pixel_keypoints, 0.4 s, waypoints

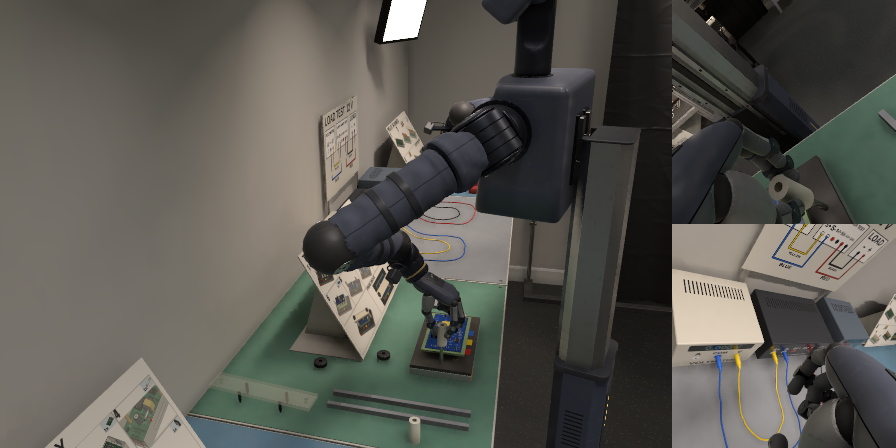R 292 -149 1757, 4 93 36, -49 -30 82, 24, tips 16 20 106, 16 74 107, 6 43 74, -10 40 66, -21 39 59. L 238 239 1308, 7 93 35, -95 -5 31, 13, tips 16 -33 124, 24 -60 126, 7 -62 125, -10 -43 56, -22 -42 51. Base. Camera 822, -5 -93 -36

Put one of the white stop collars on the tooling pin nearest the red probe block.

R596367500601429498590423502t500500500i500500500m500500499r500500500l500500500 L604607510599676508608678511t502488496i498506498m500505498r500500500l501501501 B500500500
